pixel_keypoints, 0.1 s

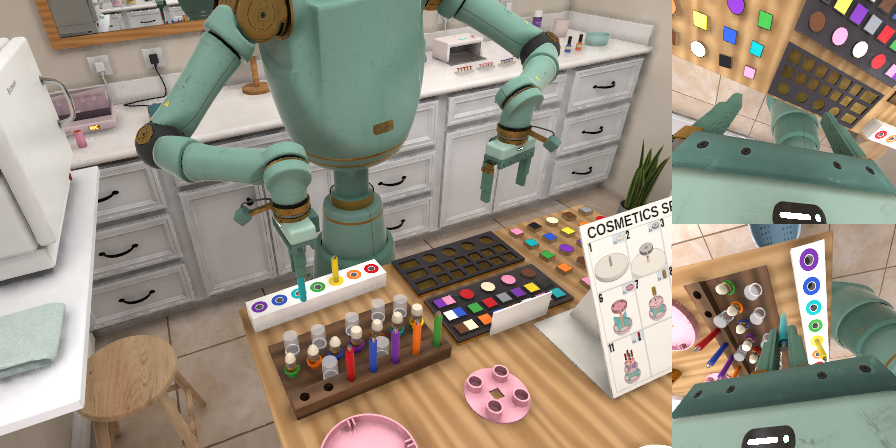R -71 83 883, 6 84 55, -41 -48 78, 12. L 383 -82 1063, 5 83 56, -83 35 -44, 110. Base. Camera 713, -6 -83 -55

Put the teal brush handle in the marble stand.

R451473542460554546456546534 L674372500 B500500500
